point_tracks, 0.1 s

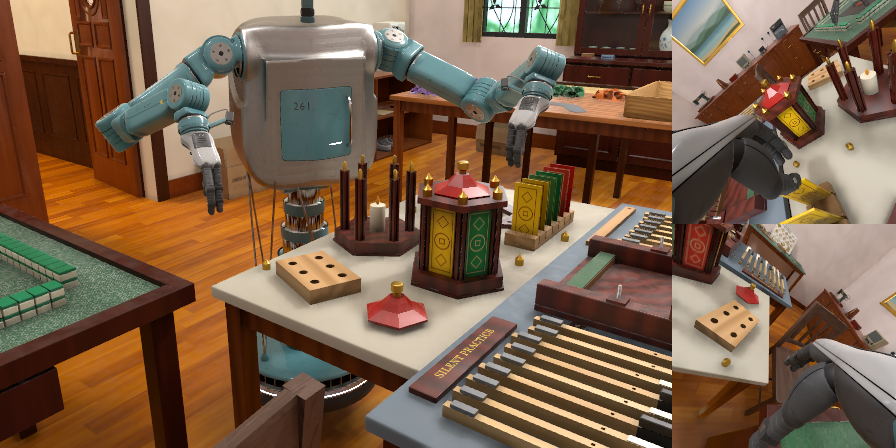R -257 -52 1297, 1 94 34, 35 32 -88, 96, tips 15 -12 123, 21 106 124, 4 106 125. L 398 -144 1388, -3 93 36, 47 -31 83, 23, tips 15 -29 124, 21 -66 125, 4 -68 125. Base. Camera 544, -1 -94 -34
0: (206.0, 140.6, 1.256)
1: (205.7, 190.1, 1.348)
2: (215.6, 206.1, 1.246)
3: (0.015, -0.012, 0.123)
4: (0.021, 0.106, 0.124)
5: (0.004, 0.106, 0.125)
10: (522.2, 103.6, 1.345)
11: (517.3, 155.8, 1.406)
12: (512.7, 160.0, 1.370)
13: (0.015, -0.029, 0.124)
14: (0.021, -0.066, 0.125)
15: (0.004, -0.068, 0.125)
base: (0.000, 0.000, 0.000)

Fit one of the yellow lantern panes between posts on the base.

0: (205.9, 140.8, 1.256)
1: (205.7, 190.2, 1.348)
2: (215.6, 206.3, 1.246)
10: (529.6, 110.2, 1.340)
11: (527.5, 162.5, 1.399)
12: (520.3, 166.9, 1.364)
13: (0.015, -0.027, 0.124)
14: (0.021, -0.067, 0.125)
15: (0.004, -0.067, 0.125)
